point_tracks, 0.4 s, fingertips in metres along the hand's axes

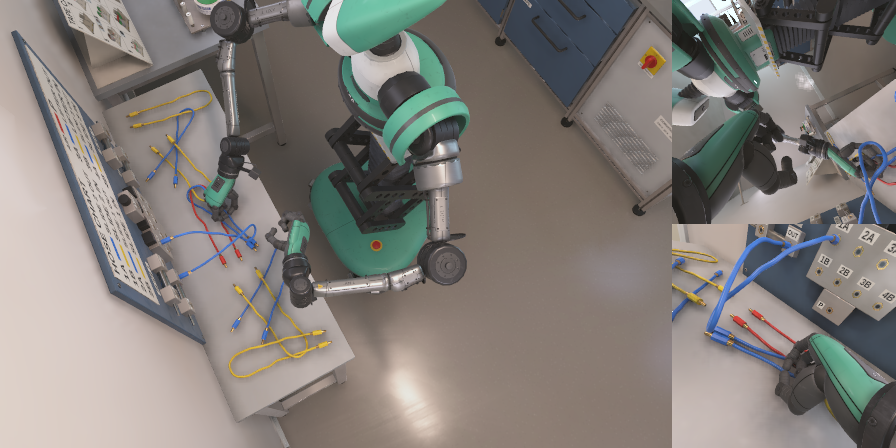R -316 -23 1533, 12 61 79, -70 61 -37, 0, tips 19 41 104, 19 56 106, 6 44 64, -10 41 57, -21 40 52. L -150 -5 1299, -73 -46 51, -64 72 -26, 14, tips 17 -27 106, 18 -67 107, 6 -44 74, -10 -41 66, -21 -39 60. Base. Camera 2209, -2 -36 -93
0: (215.6, 188.2, 1.439)
1: (230.5, 213.0, 1.537)
2: (225.3, 217.1, 1.530)
3 thumb: (0.019, 0.041, 0.104)
4 index: (0.019, 0.056, 0.106)
5 middle: (0.006, 0.044, 0.064)
6 ring: (-0.010, 0.041, 0.057)
7 little: (-0.021, 0.040, 0.052)
10: (308.7, 244.0, 1.238)
11: (270.3, 225.8, 1.295)
12: (279.4, 216.1, 1.304)
13 thumb: (0.017, -0.027, 0.106)
14 index: (0.018, -0.067, 0.107)
15 middle: (0.006, -0.044, 0.074)
16 ring: (-0.010, -0.041, 0.066)
17 little: (-0.021, -0.039, 0.060)
base: (0.000, 0.000, 0.000)

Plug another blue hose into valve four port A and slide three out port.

0: (214.3, 182.9, 1.431)
1: (229.7, 207.8, 1.529)
2: (224.3, 211.9, 1.522)
3 thumb: (0.021, 0.059, 0.092)
4 index: (0.023, 0.035, 0.093)
5 middle: (0.006, 0.045, 0.063)
6 ring: (-0.010, 0.044, 0.056)
7 little: (-0.021, 0.042, 0.051)
10: (308.4, 244.2, 1.239)
11: (270.1, 225.9, 1.295)
12: (279.1, 216.2, 1.304)
14 index: (0.017, -0.067, 0.107)
